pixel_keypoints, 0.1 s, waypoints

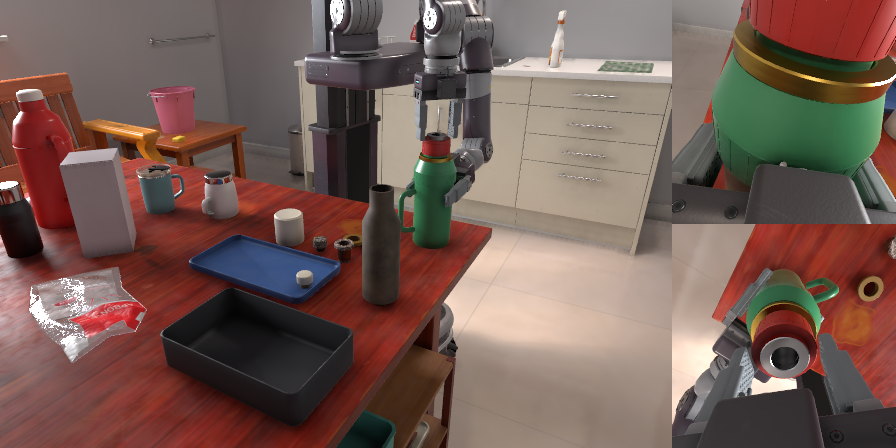R 213 -193 1032, 3 91 42, -98 10 -16, 61. L 206 -66 1074, -63 52 -58, -76 -25 60, 86. Base. Camera 1252, -3 -91 -41

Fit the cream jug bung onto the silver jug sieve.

R602259490615347489583350491 L619418500575448497611461504 B500500499
